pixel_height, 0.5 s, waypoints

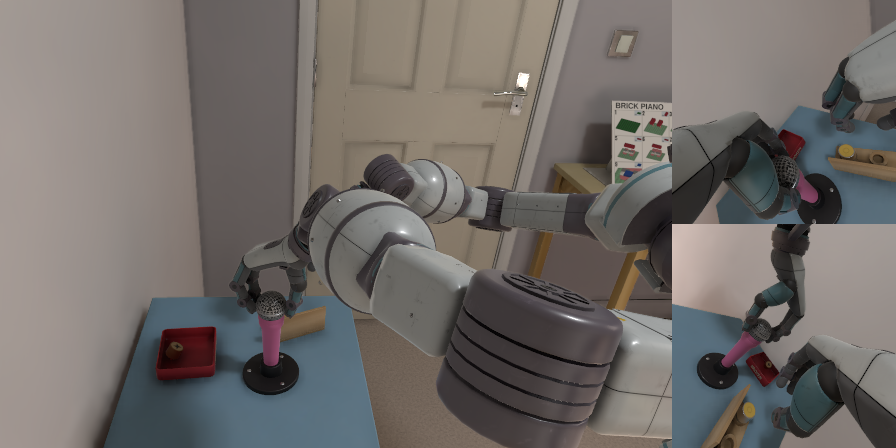R -28 614 928, -38 92 3, -80 -31 -51, 31, tips 21 33 153, 33 84 154, 9 84 154. L -79 607 778, 0 100 0, 94 0 -35, 46, tips 25 -24 153, 30 -91 155, 6 -91 154. Camera 781, 3 48 87, 100 -6 0

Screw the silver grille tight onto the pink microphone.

R303263167t500500500i500500500m500500500 L270302175500501500513t500509500i500492500m500493500
